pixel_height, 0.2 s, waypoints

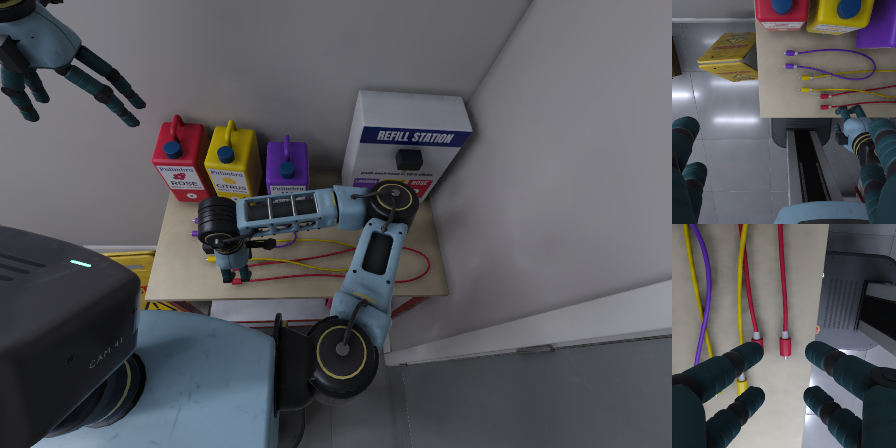R -149 705 238, 0 100 -1, 11 -1 -99, 28, tips 19 -22 131, 19 22 131, -19 22 131, -19 -22 131. L -327 353 350, 0 100 0, 100 0 3, 112, tips 19 66 131, 19 -66 131, -19 -66 131, -19 66 131. Base. Camera 841, 10 89 45, 99 -11 0

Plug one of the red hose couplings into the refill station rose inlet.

R242269095501501501499t500500500i500500500m500500500r500500500 L084106488 B500500500
